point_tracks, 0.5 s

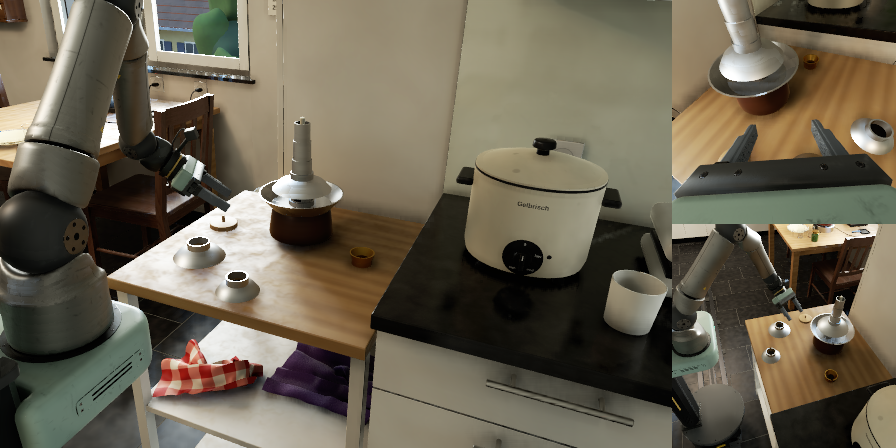R -259 -59 1213, 76 53 37, 15 42 -89, 78. Base. Camera 1411, 4 -91 -42
0: (178.4, 168.1, 1.168)
1: (224.5, 189.7, 1.256)
2: (222.6, 205.6, 1.169)
base: (0.000, 0.000, 0.000)

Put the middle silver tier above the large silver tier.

0: (145.9, 194.9, 1.143)
1: (194.0, 216.9, 1.232)
2: (189.5, 235.2, 1.145)
